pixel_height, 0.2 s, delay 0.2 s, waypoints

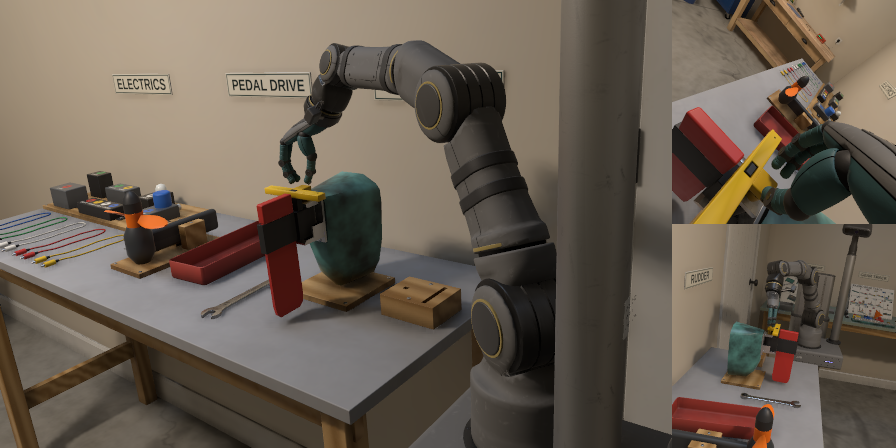R -86 277 1121, 0 100 0, -78 0 62, 19, tips 13 25 104, 20 57 105, 5 57 104. Base. Camera 522, -3 31 95, 100 9 0

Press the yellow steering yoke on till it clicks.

R303185229500500500497t500500500i500496500m500495500 B500500500
